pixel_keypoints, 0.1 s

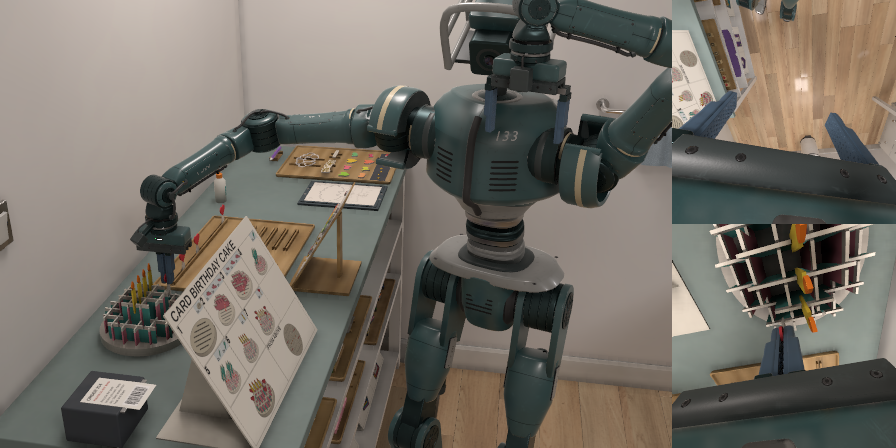R -375 119 1907, 0 90 43, -98 -8 18, 3. L 317 -159 1447, 1 91 42, 85 21 -48, 110. Base. Camera 1001, -1 -91 -42

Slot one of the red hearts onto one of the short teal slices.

R327510502336583502329582501 L691254500
